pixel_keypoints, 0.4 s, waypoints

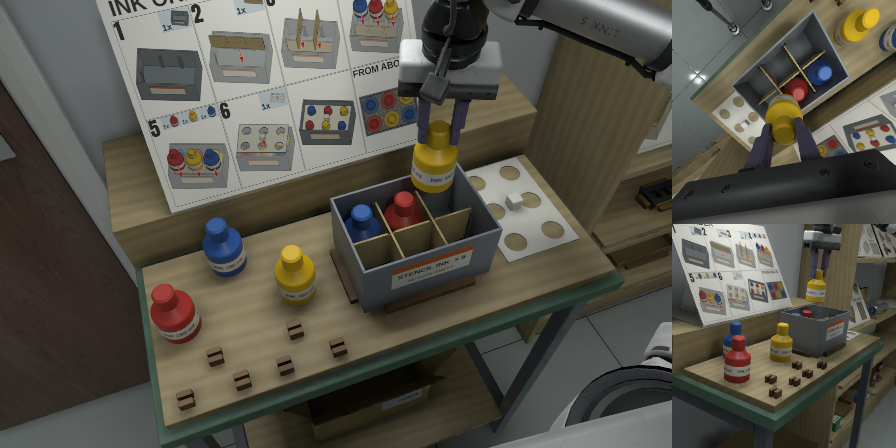R 131 -117 686, 4 61 79, -99 -6 9, 29. Camera 716, -5 -61 -79

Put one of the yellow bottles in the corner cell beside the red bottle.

R631245521625363521610361517
